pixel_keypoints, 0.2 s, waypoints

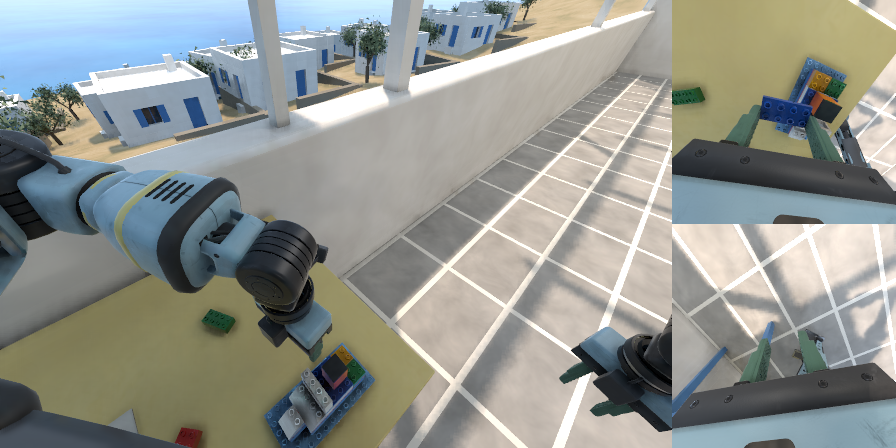R 413 280 418, 0 72 70, 43 63 -65, 39. L -62 192 421, 0 72 69, 78 43 -46, 63. Base. Head 10 44. Camera 566, 0 -72 -69

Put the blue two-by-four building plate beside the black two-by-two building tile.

R807715500 L463662405487739420458683428 B500500500
